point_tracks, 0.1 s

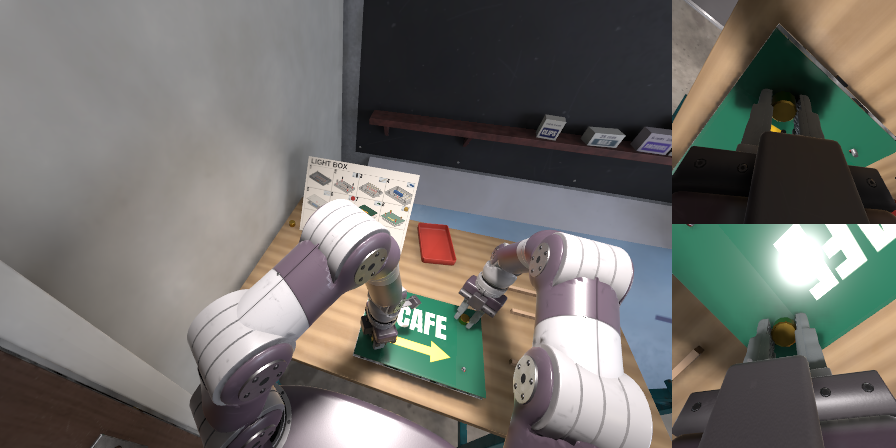R 363 265 747, -21 81 54, -67 -52 53, 26. L 108 305 709, 1 71 70, -20 -69 70, 26. Base. Camera 792, 0 -72 -70
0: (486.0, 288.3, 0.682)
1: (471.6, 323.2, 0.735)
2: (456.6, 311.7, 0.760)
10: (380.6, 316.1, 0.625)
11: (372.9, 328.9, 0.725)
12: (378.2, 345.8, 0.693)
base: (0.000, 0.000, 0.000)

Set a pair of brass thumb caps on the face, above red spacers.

0: (485.9, 288.1, 0.683)
1: (473.1, 324.3, 0.733)
2: (454.9, 310.2, 0.763)
10: (380.2, 316.5, 0.626)
11: (373.1, 331.1, 0.722)
12: (377.2, 344.3, 0.697)
